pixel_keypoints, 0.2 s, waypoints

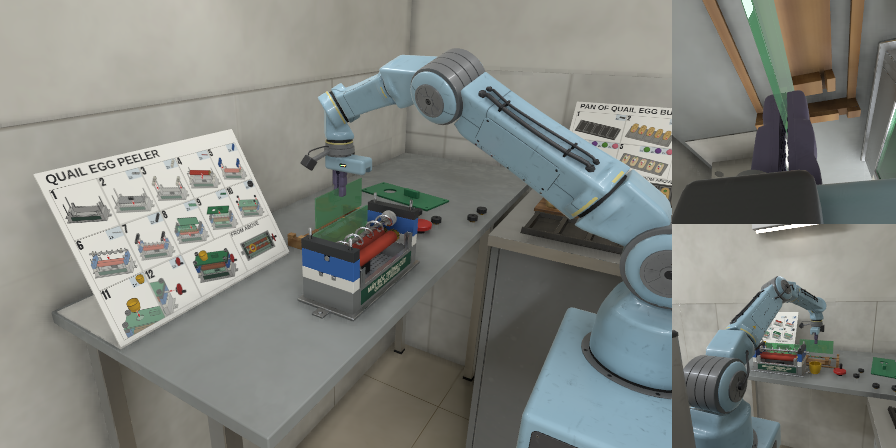R 8 -79 1134, 1 92 38, 82 22 -53, 3. Base. Camera 474, 0 -93 -38

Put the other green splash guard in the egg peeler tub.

R506346465503425465508427468
